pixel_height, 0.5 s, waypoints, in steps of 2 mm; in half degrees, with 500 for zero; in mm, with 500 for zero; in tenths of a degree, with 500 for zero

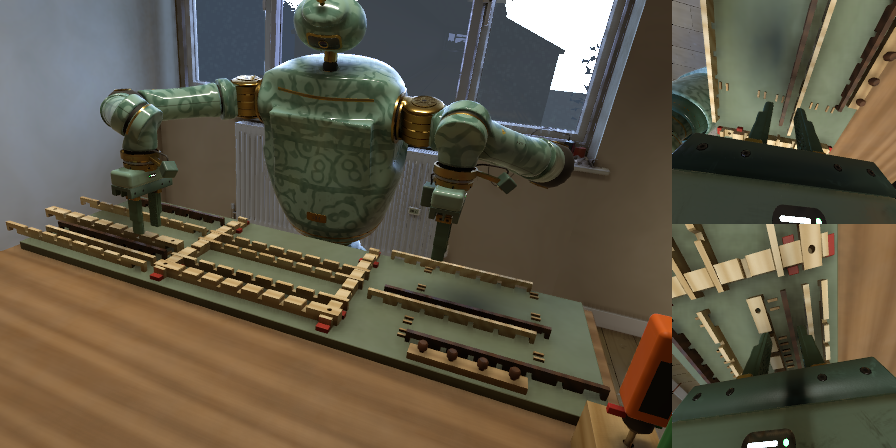R -354 376 812, 0 100 -2, -36 -1 -93, 36. L 209 326 688, 0 100 0, -36 0 -93, 30. Base. Camera 1231, 3 39 92, 100 -8 0

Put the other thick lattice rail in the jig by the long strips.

R110211422502500501500 L439248453500500500500 B500500500
